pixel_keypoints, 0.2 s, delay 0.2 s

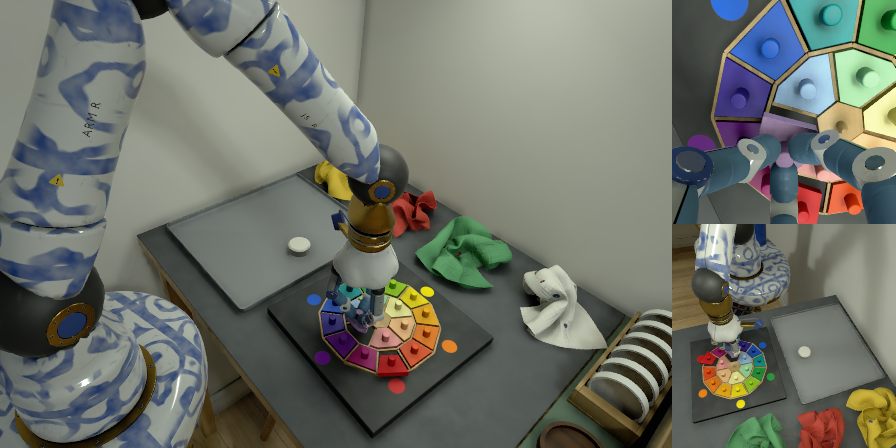R 36 136 704, -6 78 63, 100 9 -2, 7, tips 0 -11 146, 10 6 146, -10 6 146. Base. Camera 611, 6 -78 -62

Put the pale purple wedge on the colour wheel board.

R534551499521633500533636499t500508496i489494494m510494494 B500500500
